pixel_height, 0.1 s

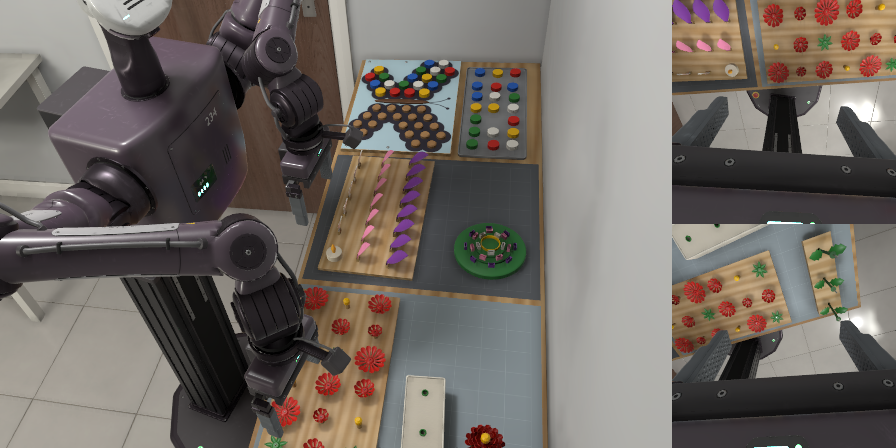R -149 814 442, 0 100 0, -40 0 -91, 110. L -128 808 825, 0 100 0, -35 0 -94, 110. Base. Camera 1191, -8 73 68, 99 11 0

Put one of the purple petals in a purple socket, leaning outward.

R293390378500500500500 L315195382499491501500 B500500500
